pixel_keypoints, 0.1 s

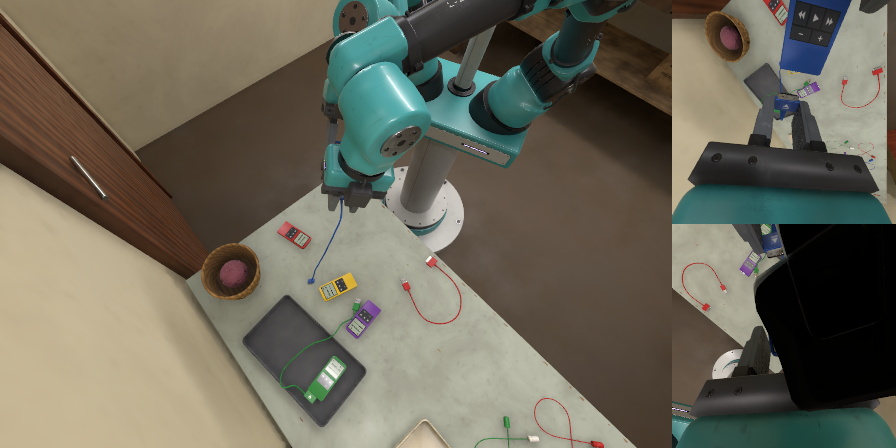R 14 -144 591, -17 87 46, -97 -8 -22, 39. L 12 -41 535, -23 43 87, 97 7 22, 25. Camera 805, -3 -43 -90

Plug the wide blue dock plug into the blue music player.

R520274501519383499494378502 L529394500516463498496459502
